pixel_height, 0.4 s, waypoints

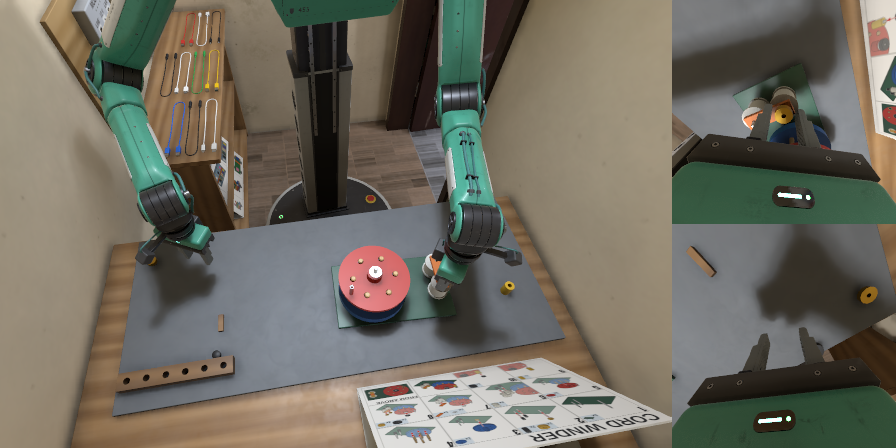R -328 771 423, 1 100 0, -95 1 31, 44. L 240 733 349, 0 100 1, -47 0 -88, 35. Base. Camera 851, 0 83 56, 100 0 0

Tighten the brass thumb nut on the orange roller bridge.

R197255080 L444276118500416499500 B500500500
